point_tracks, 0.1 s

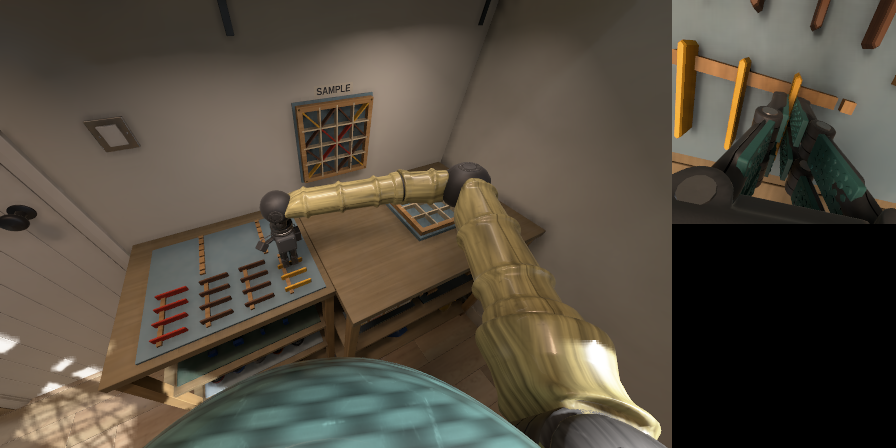R -155 120 749, 0 72 70, -42 -64 65, 5. Base. Camera 1452, 0 -71 -70
0: (282.8, 234.6, 0.665)
1: (289.7, 261.8, 0.741)
2: (287.6, 256.2, 0.757)
base: (0.000, 0.000, 0.000)

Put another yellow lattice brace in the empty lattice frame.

0: (281.9, 230.5, 0.653)
1: (288.8, 258.0, 0.730)
2: (287.0, 253.5, 0.743)
